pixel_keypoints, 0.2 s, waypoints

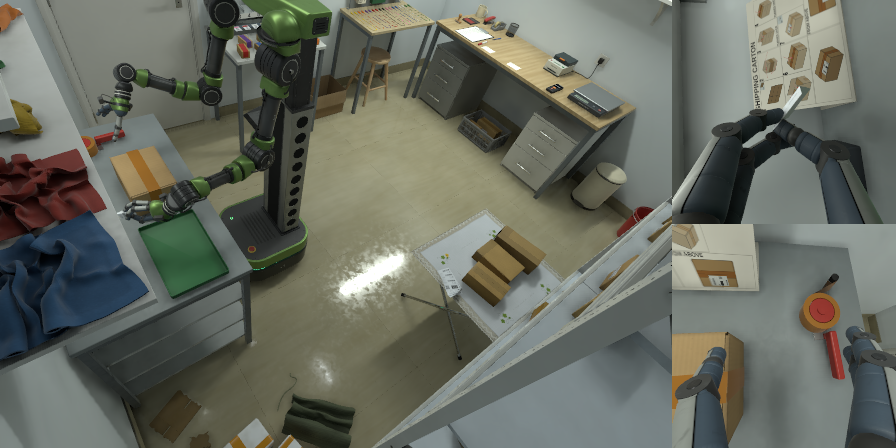R -969 -419 1578, -67 62 41, -55 -78 28, 126, tips 0 -75 146, 12 75 147, -12 74 147. L -748 -35 1331, -99 9 -7, 1 70 72, 0, tips 0 -2 141, 12 -8 146, -12 10 138. Base. Camera 1333, 16 -61 -77

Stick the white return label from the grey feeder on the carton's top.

R286323500t500500499i500500500m500499500 L326462508296463523293453519t500479485i500532480m500494504 B500500500
